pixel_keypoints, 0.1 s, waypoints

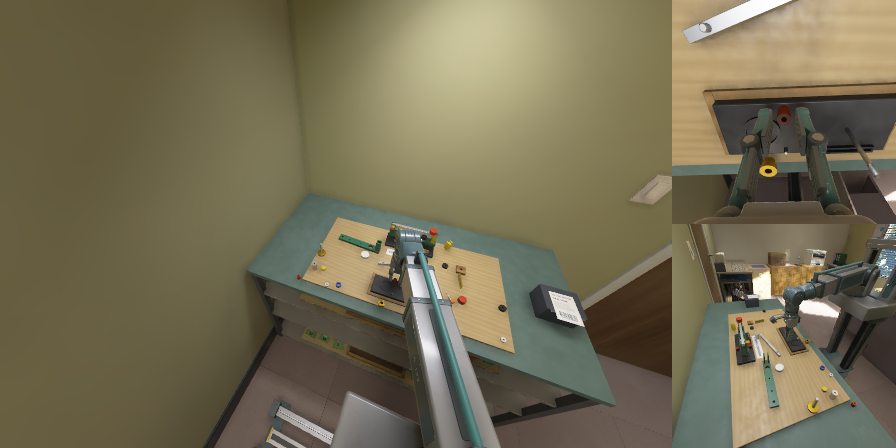R 243 220 911, 1 73 69, 93 24 -27, 25. Base. Camera 844, 0 -73 -69

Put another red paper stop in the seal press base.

R564536449551562456566569452 B500500500
